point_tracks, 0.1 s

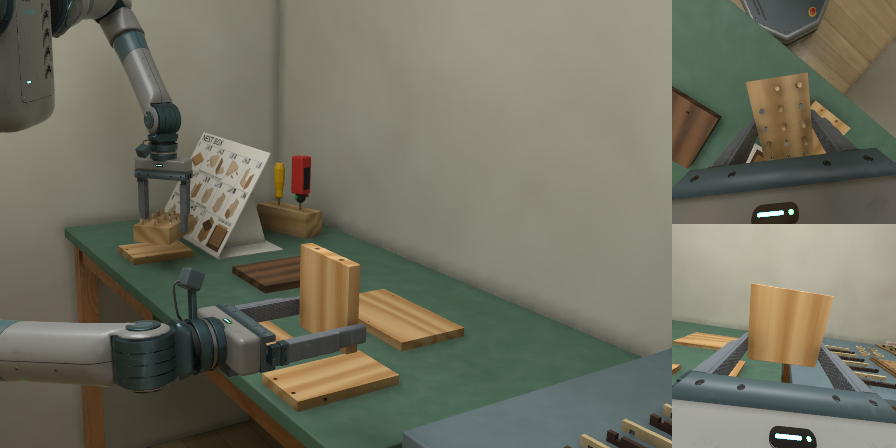R -9 128 1086, 84 -11 53, 55 22 -81, 119. L -416 4 1949, -3 97 24, -98 -8 20, 90. Base. Camera 599, 3 -97 -25
0: (248.9, 333.9, 1.022)
1: (302.1, 302.3, 1.142)
2: (357.5, 334.6, 1.030)
10: (162.8, 176.0, 1.920)
11: (142.8, 222.7, 1.960)
12: (185.0, 226.5, 1.938)
base: (0.000, 0.000, 0.000)

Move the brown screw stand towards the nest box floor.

0: (248.8, 333.9, 1.022)
1: (303.8, 303.1, 1.138)
2: (355.2, 333.1, 1.034)
10: (171.0, 180.1, 1.876)
11: (150.5, 229.8, 1.898)
12: (193.1, 229.8, 1.911)
